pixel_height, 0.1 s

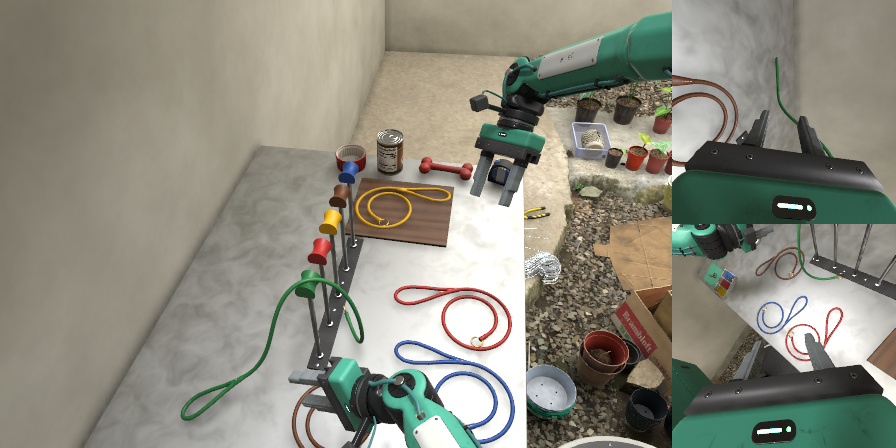R 239 632 720, -35 78 -53, -53 30 79, 60. L -106 779 429, -80 46 38, -34 -88 34, 42. Camera 942, -5 69 72, 100 7 0

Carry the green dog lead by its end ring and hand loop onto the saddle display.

R493190316500500501500 L324393186498501499500
